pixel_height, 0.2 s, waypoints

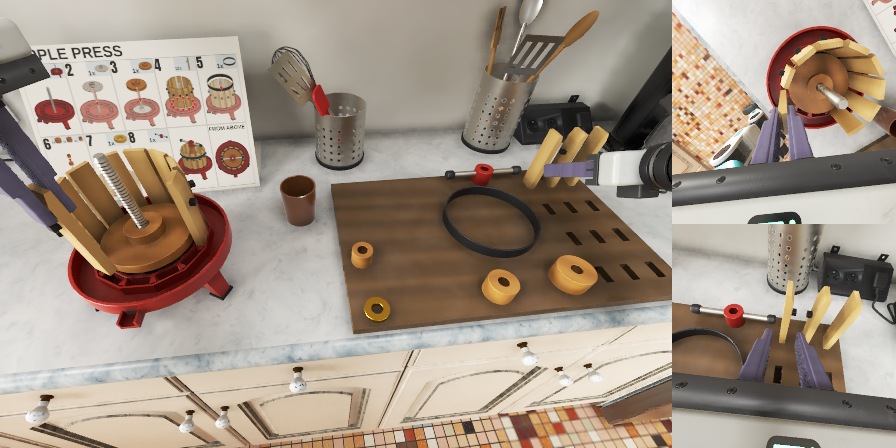R 432 360 486, -9 62 78, 99 1 11, 34. L -311 233 247, -1 100 0, 41 1 91, 11. Base. Head 1 46. Camera 456, 0 72 69, 100 0 0

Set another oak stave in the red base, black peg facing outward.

R557168093 L049206219500500499489 B500500500 E500499
